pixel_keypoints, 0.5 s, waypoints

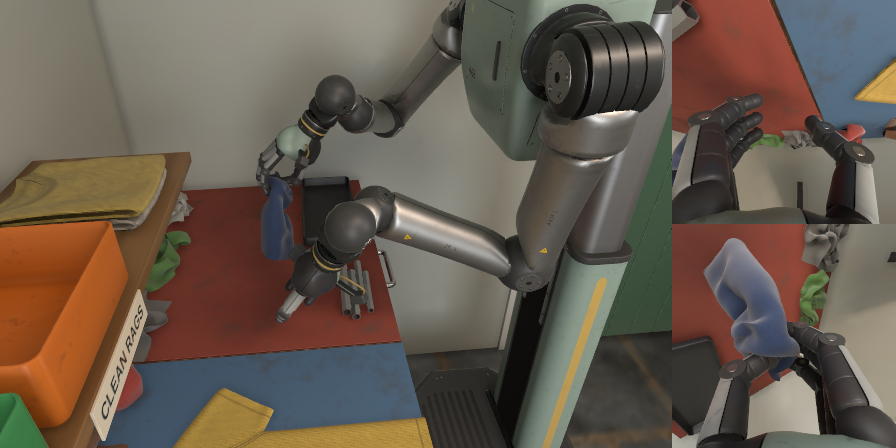R -138 -84 1041, -59 68 44, -80 -39 -46, 0, tips 0 -4 142, 23 1 144, 0 13 148, -23 1 143. L -80 144 899, -43 60 67, -43 52 -74, 49, tips 0 34 145, 23 -32 146, 0 -33 146, -23 -33 146. Base. Camera 1511, -3 -84 -54

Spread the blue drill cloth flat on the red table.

R466369493434432492427427488t500509495i500498499m500487495r500498499 L481564498445637496464598501t500500500i500500500m500500500r500500500 B499500500
